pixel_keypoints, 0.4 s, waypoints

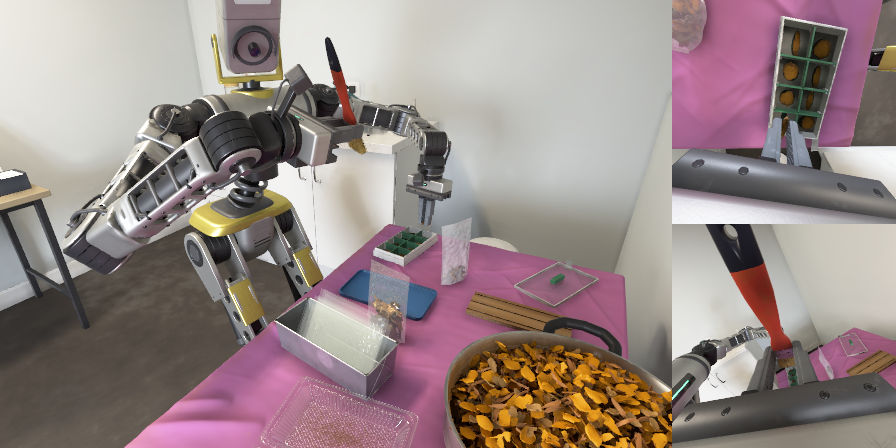R 19 -152 611, 71 -25 66, 68 50 -54, 25. L 243 -11 1057, -2 92 38, -70 -29 66, 9. Base. Camera 520, -4 -91 -42

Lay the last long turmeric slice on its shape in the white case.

R452368500504350496519362504 L591443515585502515592506522 B500500500
